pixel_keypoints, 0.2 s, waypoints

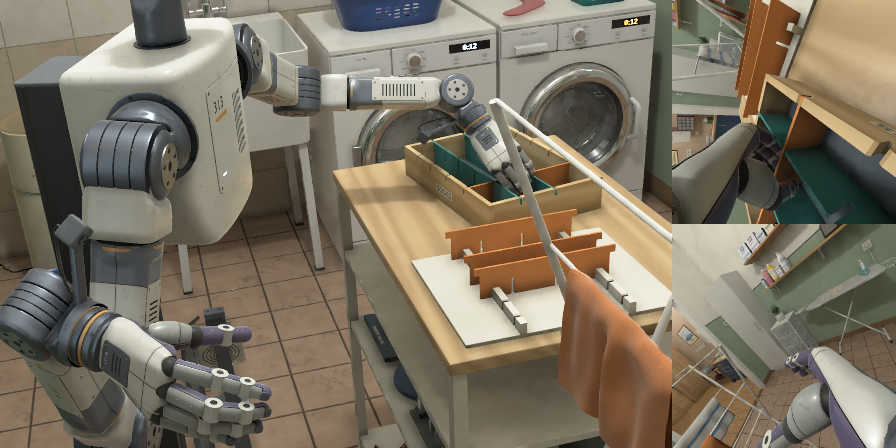R -83 133 885, 96 9 27, 22 38 -90, 96, tips 15 -12 123, 21 106 124, 4 106 125, -13 107 122, -28 104 102. L 362 -80 1921, 57 62 54, -21 -52 83, 20, tips 15 -31 124, 21 -68 125, 4 -63 125, -13 -63 122, -28 -65 109. Base. Camera 851, -8 -89 -44

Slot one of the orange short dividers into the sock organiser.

R283699500 L646369495669420497678436494t500501500i500500501m500500500r500499500l500500500 B500500500
